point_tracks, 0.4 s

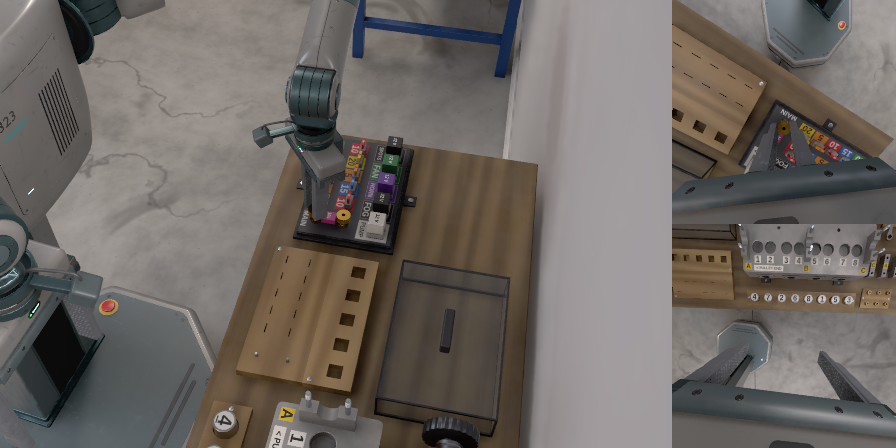R -303 170 857, 0 64 77, -32 73 -60, 128. L -36 -31 1385, -1 64 77, -46 -69 56, 22. Camera 1085, 0 -64 -77
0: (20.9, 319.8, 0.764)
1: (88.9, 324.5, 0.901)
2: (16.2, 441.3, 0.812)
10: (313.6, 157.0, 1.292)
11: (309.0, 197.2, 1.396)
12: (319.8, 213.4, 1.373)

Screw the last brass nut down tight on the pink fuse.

0: (21.6, 319.5, 0.764)
1: (89.5, 324.2, 0.901)
2: (16.7, 441.0, 0.812)
10: (313.4, 158.5, 1.295)
11: (317.6, 203.1, 1.393)
12: (310.7, 210.0, 1.382)
